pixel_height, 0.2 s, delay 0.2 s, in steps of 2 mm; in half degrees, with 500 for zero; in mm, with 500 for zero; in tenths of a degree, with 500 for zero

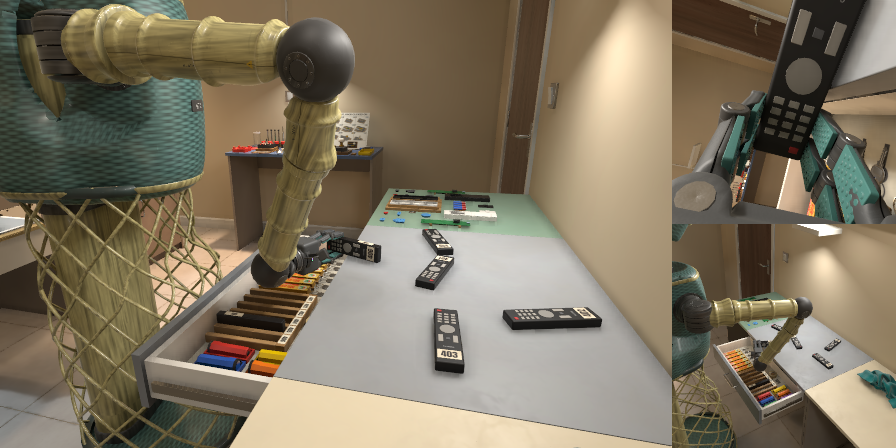R -15 391 1016, 61 5 79, -3 100 -4, 43. Base. Camera 1214, 0 31 95, 100 1 0

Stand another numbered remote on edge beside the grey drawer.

R332243412500500499521 B500500500
